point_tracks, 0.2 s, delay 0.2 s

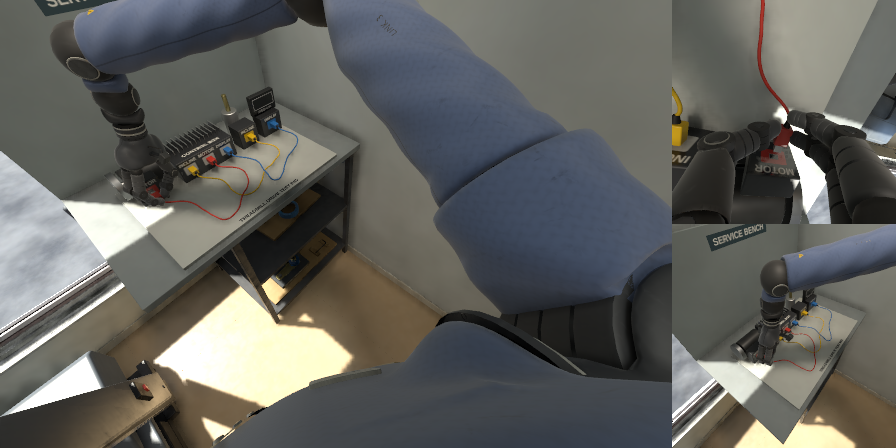R -492 -81 728, -13 71 70, -40 60 -69, 8, tips 0 -15 174, 15 13 176, -15 18 178. Base. Camera 597, 0 -61 -79
0: (141.9, 155.9, 0.645)
1: (162.9, 191.5, 0.738)
2: (154.2, 196.8, 0.719)
3: (0.000, -0.015, 0.174)
4: (0.015, 0.013, 0.176)
5: (-0.015, 0.018, 0.178)
base: (0.000, 0.000, 0.000)

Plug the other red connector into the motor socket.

0: (138.7, 154.9, 0.649)
1: (160.0, 190.5, 0.742)
2: (153.9, 194.4, 0.728)
3: (0.000, 0.012, 0.159)
4: (0.015, -0.006, 0.166)
5: (-0.015, -0.008, 0.166)
